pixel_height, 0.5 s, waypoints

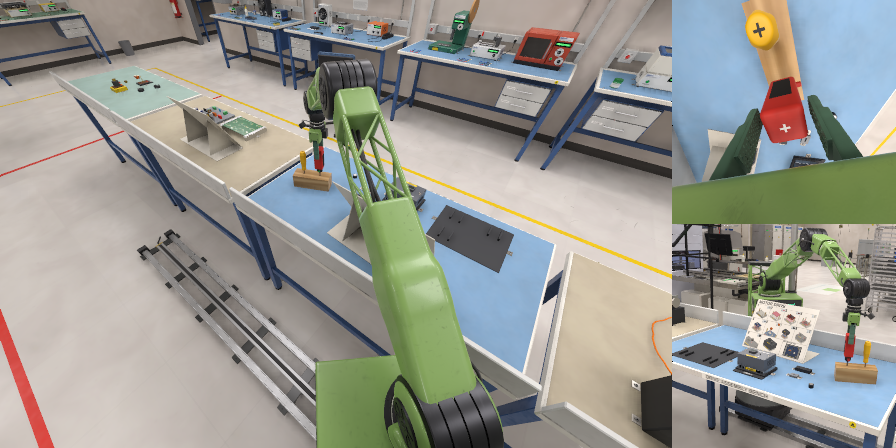R -82 662 1060, 0 100 -1, 23 1 97, 60. Base. Camera 852, 0 74 68, 100 0 0

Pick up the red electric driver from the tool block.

R318157171500500500500 B500500500
